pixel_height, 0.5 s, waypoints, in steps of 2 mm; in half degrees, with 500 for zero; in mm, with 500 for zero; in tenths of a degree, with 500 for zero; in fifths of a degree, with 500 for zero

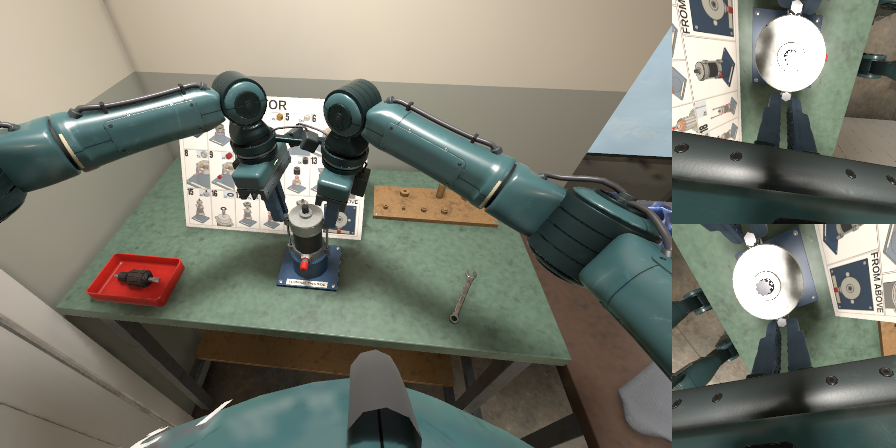R -8 394 400, -14 99 3, 23 0 97, 9. L -103 393 414, 14 99 -4, -23 0 -97, 9. Base. Head 6 46. Camera 1398, 0 72 70, 100 0 0

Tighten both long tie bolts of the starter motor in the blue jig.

R331216502499488500510 L279211503500488500515 B500500500 E500499
